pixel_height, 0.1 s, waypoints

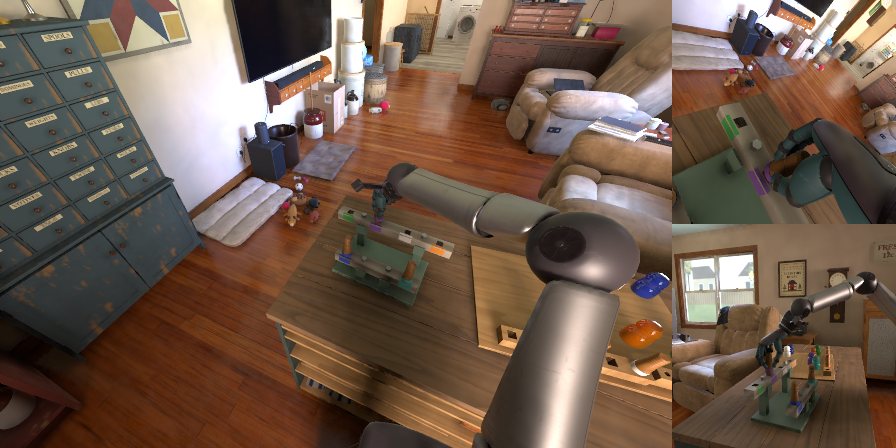R 136 547 630, -1 100 3, -2 -3 100, 17, tips 15 32 123, 24 62 125, 6 66 125, -10 43 56, -22 42 51. Base. Camera 735, 0 69 73, 100 0 0

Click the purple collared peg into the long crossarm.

R377216167500500500484t502523491i498489496m500483492r500500500l501499500 B500499500
